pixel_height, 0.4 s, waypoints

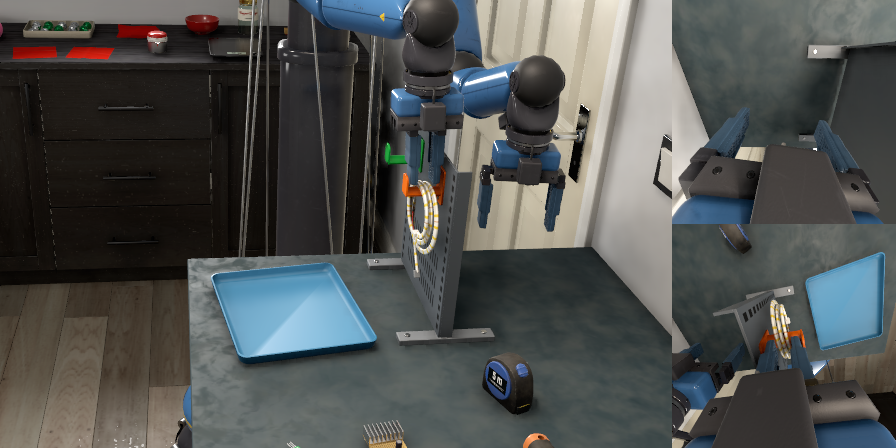R 153 499 1214, 4 100 -5, -99 3 -16, 21. L 311 592 1271, 0 100 0, -100 0 1, 94. Camera 749, 2 43 90, 100 -5 0

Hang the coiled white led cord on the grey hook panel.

R420149287500502500506 L515219157
